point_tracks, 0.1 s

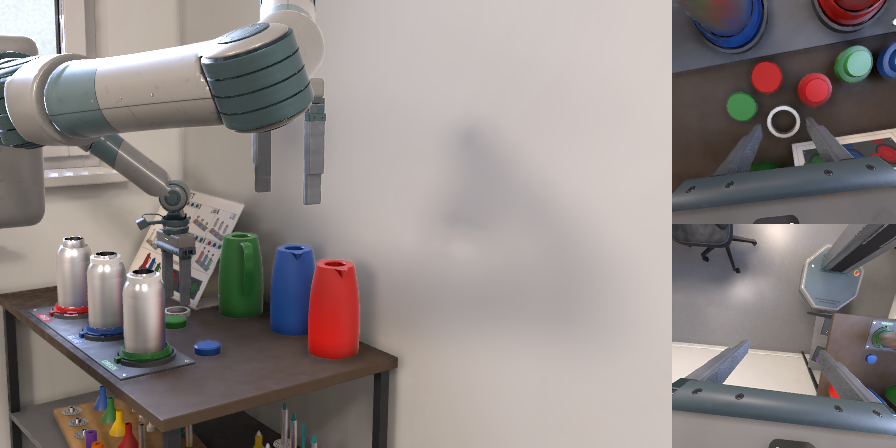R -74 -51 1224, -2 98 18, -58 -16 80, 128. L -404 184 2079, -2 98 19, -60 -16 78, 82. Base. Camera 626, 2 -98 -19
0: (286.0, 107.8, 1.202)
1: (312.9, 195.5, 1.165)
2: (260.3, 182.9, 1.283)
10: (174.8, 249.2, 2.057)
11: (166.9, 290.9, 2.119)
12: (184.7, 300.1, 2.039)
base: (0.000, 0.000, 0.000)

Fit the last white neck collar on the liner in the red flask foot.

0: (285.9, 107.4, 1.202)
1: (312.8, 195.2, 1.165)
2: (260.2, 182.5, 1.283)
10: (174.7, 250.8, 2.057)
11: (166.8, 292.4, 2.119)
12: (184.9, 301.7, 2.040)
base: (0.000, 0.000, -0.001)
